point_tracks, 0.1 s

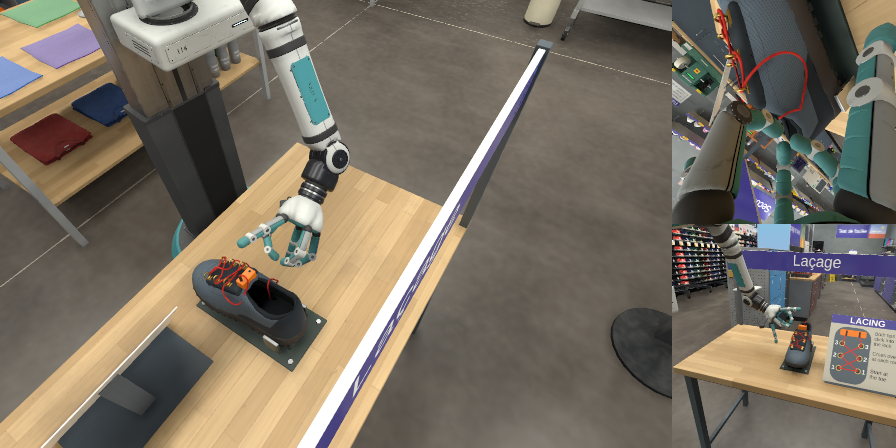R -120 83 800, -42 91 -5, 86 38 -33, 14, tips 0 -15 133, 111 -36 131, 9 12 132, -9 12 133, -112 -36 130. Base. Camera 849, 0 -61 -80
0: (302.8, 211.0, 0.806)
1: (272.4, 258.7, 0.805)
2: (285.3, 265.3, 0.794)
3: (0.000, -0.015, 0.133)
4: (0.111, -0.036, 0.131)
5: (0.009, 0.012, 0.132)
6: (-0.009, 0.012, 0.133)
7: (-0.112, -0.036, 0.130)
base: (0.000, 0.000, 0.000)

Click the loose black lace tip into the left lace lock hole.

0: (302.7, 213.2, 0.811)
1: (271.5, 260.4, 0.805)
2: (284.8, 267.1, 0.795)
4: (0.113, -0.037, 0.129)
6: (-0.010, 0.012, 0.133)
7: (-0.113, -0.036, 0.129)
